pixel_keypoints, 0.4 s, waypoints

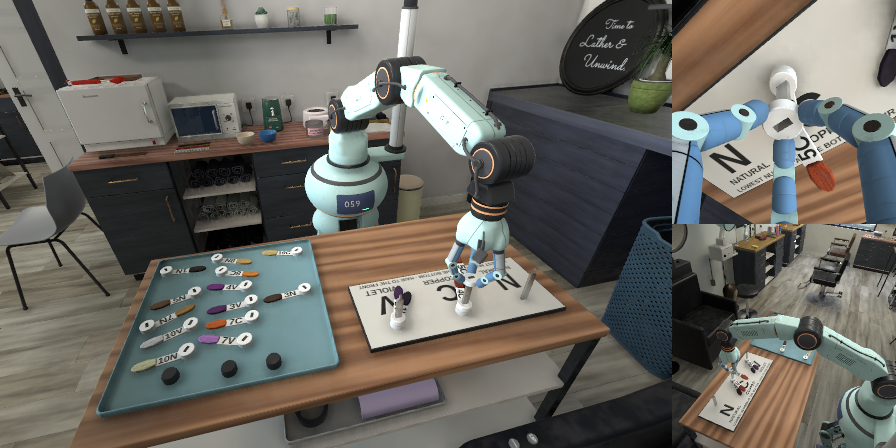R 280 107 658, 3 85 53, -58 -42 70, 24, tips 0 -21 146, 17 10 147, -16 10 146. Base. Camera 567, -3 -85 -53

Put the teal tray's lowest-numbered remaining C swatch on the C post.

R643512513638589520626578503t500517492i480486488m518489489 B500500500
